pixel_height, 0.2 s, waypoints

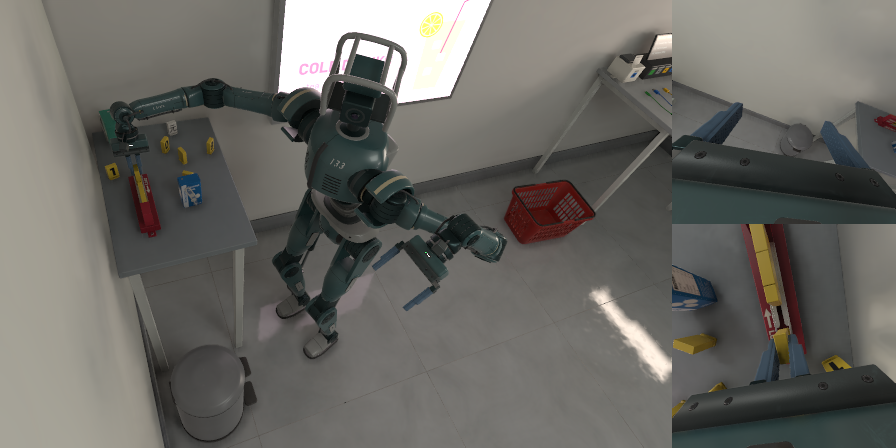R -490 1211 1118, 11 96 -25, -91 0 -41, 14. L 284 887 550, -70 55 -46, -56 -3 83, 110. Base. Camera 1298, 13 77 62, 99 -17 0

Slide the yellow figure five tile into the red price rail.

R136170083500500500486 L392284411 B500500500
